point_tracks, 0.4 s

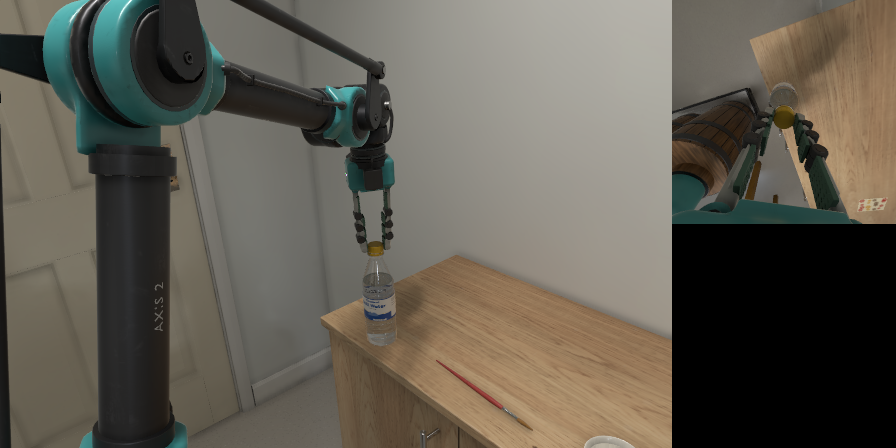R 74 30 972, 10 92 38, 99 -13 6, 30. Camera 623, -9 -92 -37
0: (369.2, 179.1, 0.927)
1: (360.9, 240.5, 0.970)
2: (386.5, 237.1, 0.973)

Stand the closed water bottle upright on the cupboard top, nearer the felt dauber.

0: (370.2, 171.4, 0.923)
1: (369.3, 232.3, 0.967)
2: (380.1, 231.0, 0.968)
